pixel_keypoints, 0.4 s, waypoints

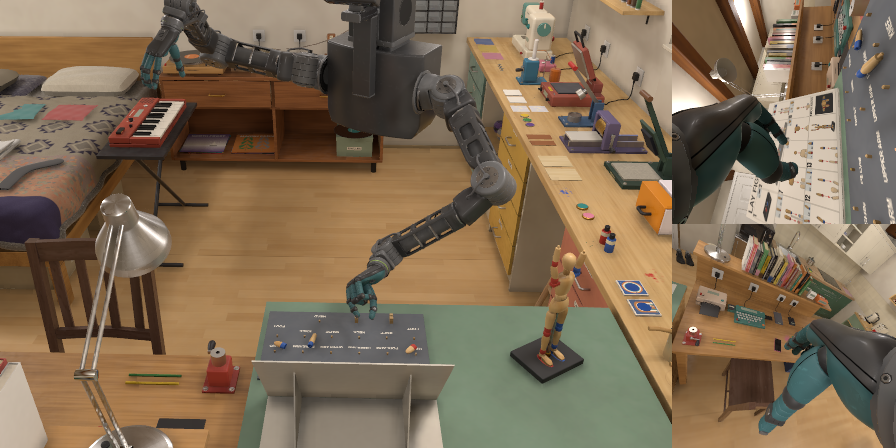R -481 -414 1787, 0 85 52, -52 45 -73, 96, tips 15 -12 123, 21 106 124, 4 106 125, -13 107 122. L 74 235 1639, 12 85 -52, 84 19 51, 17, tips 15 -24 124, 15 -70 125, 6 -43 74, -10 -40 66. Base. Camera 1186, 0 -85 -52

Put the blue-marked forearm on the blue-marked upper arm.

Rt500500500i500500500 L499583527500645526489643536t500500500i500500500m500500500r500500500 B500500500
